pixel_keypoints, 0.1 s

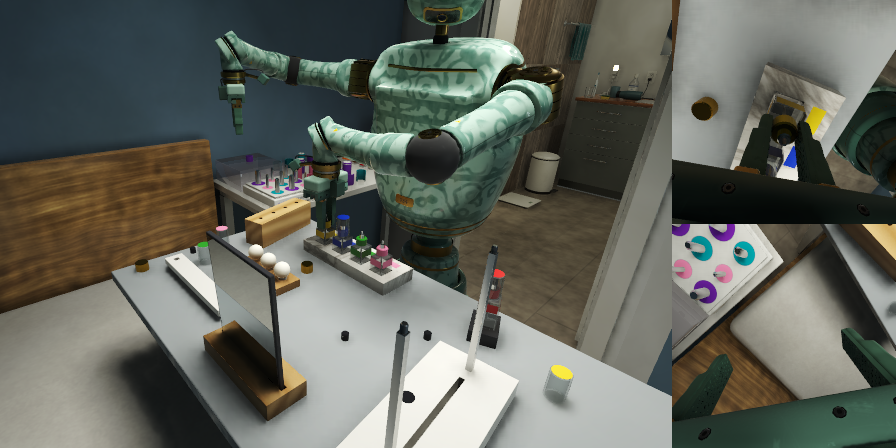R -290 -288 1173, -1 91 41, 28 40 -87, 110. L -25 -5 978, -2 91 40, 63 -30 72, 24. Base. Camera 1275, 2 -91 -41

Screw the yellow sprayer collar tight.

R398289500 L489425500496490504481500496 B500500500
